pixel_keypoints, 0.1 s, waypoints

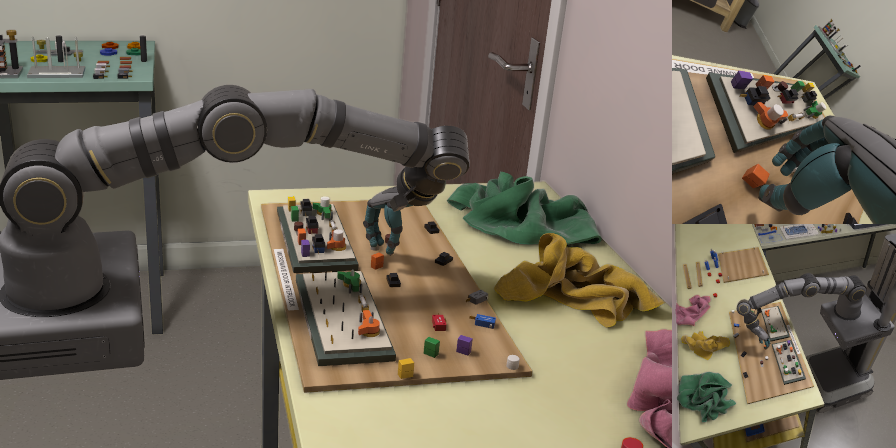R 76 32 1409, -4 90 42, -61 -36 71, 21, tips 13 22 105, 18 56 105, 4 56 105. Base. Camera 676, 4 -90 -43

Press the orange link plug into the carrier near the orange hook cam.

R546431499549540501532528497t500500500i500500500m500500500 B500500500
